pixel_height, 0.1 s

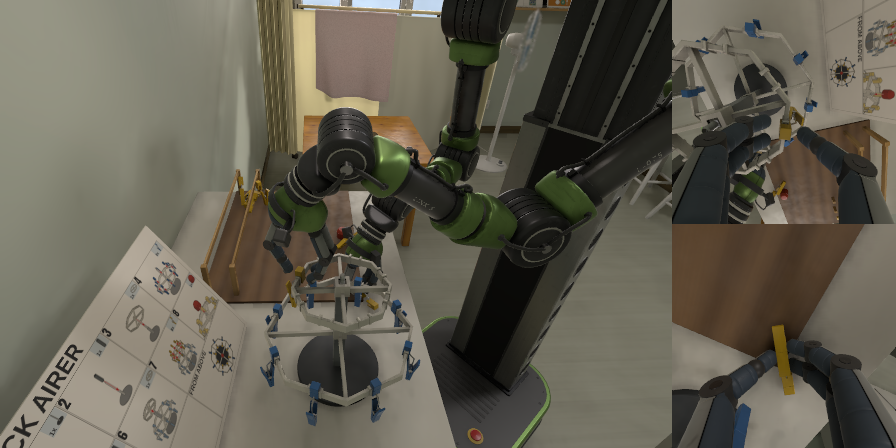R 76 636 630, -1 100 1, 82 0 57, 9, tips 0 -16 145, 12 11 147, -12 9 147. L -47 422 460, 1 100 -2, -96 2 29, 28, tips 0 23 146, 12 -22 147, -12 -21 146. Base. Camera 662, 2 58 81, 100 -3 0

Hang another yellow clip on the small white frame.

R359286027500500500491t500510496i500492498m500496497 L300267240t500500500i500500499m500500500 B500500500
